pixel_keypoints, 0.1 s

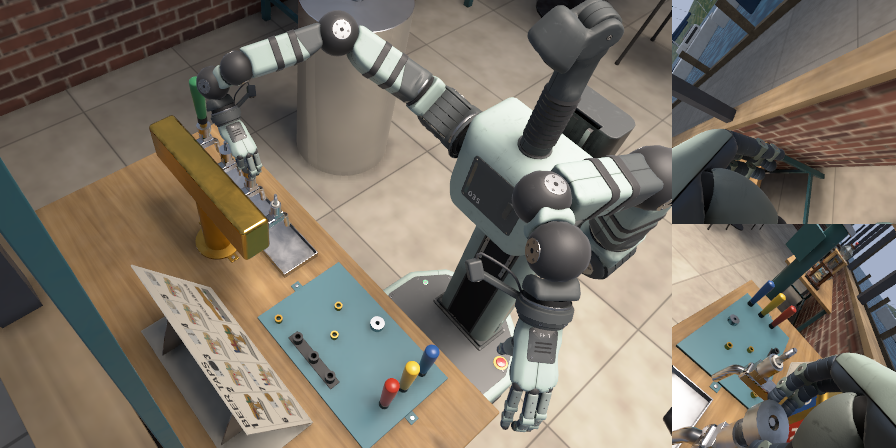R -198 -129 1256, -1 63 78, 54 66 -52, 29, tips 12 19 104, 21 60 105, 5 60 106, -9 36 47. L 223 211 722, -7 58 81, 8 -81 59, 81, tips 13 10 103, 18 -89 104, 3 -89 105, -11 -90 102. Base. Camera 1237, 7 -58 -81

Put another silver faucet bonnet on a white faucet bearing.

R407362511410414507417428514t500506499i499496499m500497499r500499501 L702684500664684500672796500 B500500500
